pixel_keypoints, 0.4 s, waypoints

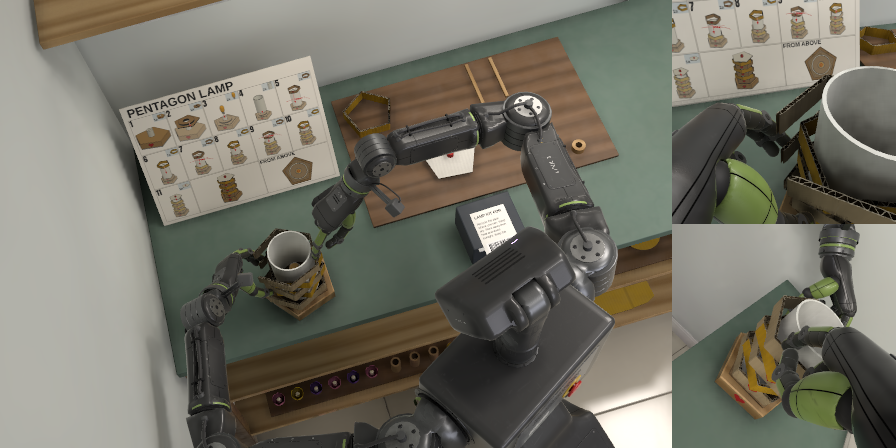R 7 24 1759, 9 46 88, -87 47 -15, 0, tips 33 78 95, 29 110 121, 6 40 65, -10 38 59, -22 38 54. L -153 108 1808, 61 17 77, 35 82 -46, 63, tips 15 -9 124, 23 -87 125, 6 -86 125, -10 -40 66, -22 -39 60. Base. Camera 1740, -9 -46 -88

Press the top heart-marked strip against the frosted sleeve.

R497475500507512500498519500t500500500i500498501m500500500r500500500l500500500 L385566499432599500420555498t500495500i500505500m500505500r500500499l500500500 B500500500
